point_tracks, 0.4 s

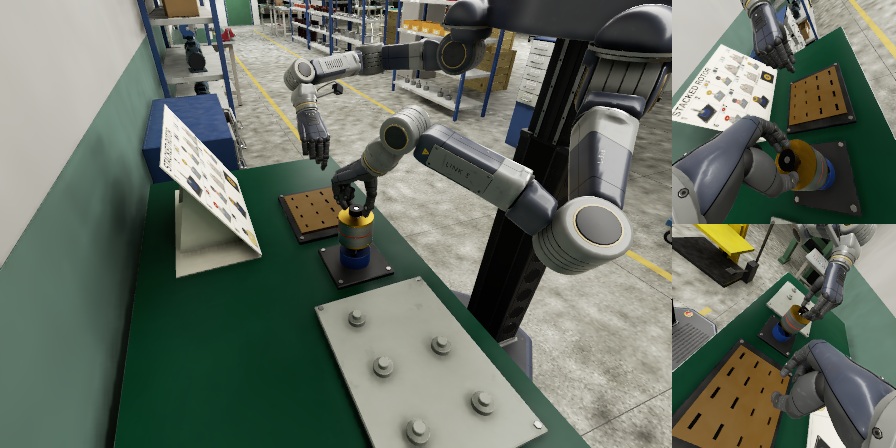R -43 -172 956, 1 82 57, 35 53 -77, 14, tips 15 27 124, 15 67 125, 6 43 74, -10 40 66, -21 39 59. L 45 -38 765, 1 82 57, 73 38 -56, 37, tips 15 -20 124, 23 -73 125, 6 -72 125, -10 -41 63, -22 -40 57. Base. Camera 564, -1 -82 -58
0: (317.8, 118.7, 0.888)
1: (317.8, 159.1, 0.969)
2: (321.6, 163.9, 0.944)
3: (0.015, 0.027, 0.124)
4: (0.015, 0.067, 0.125)
5: (0.006, 0.043, 0.074)
6: (-0.010, 0.040, 0.066)
7: (-0.021, 0.039, 0.059)
10: (356.6, 155.9, 0.696)
11: (365.2, 210.6, 0.749)
12: (345.7, 201.5, 0.781)
13: (0.015, -0.020, 0.124)
14: (0.023, -0.073, 0.125)
15: (0.006, -0.072, 0.125)
16: (-0.010, -0.041, 0.063)
17: (-0.022, -0.040, 0.057)
base: (0.000, 0.000, 0.000)

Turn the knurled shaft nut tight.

0: (317.8, 118.7, 0.887)
1: (317.8, 159.1, 0.969)
2: (321.6, 163.8, 0.943)
5: (0.006, 0.044, 0.074)
7: (-0.021, 0.040, 0.059)
10: (356.2, 155.9, 0.695)
11: (367.4, 205.1, 0.767)
12: (342.3, 206.6, 0.763)
13: (0.015, -0.021, 0.124)
14: (0.023, -0.072, 0.125)
16: (-0.010, -0.041, 0.065)
17: (-0.022, -0.040, 0.059)
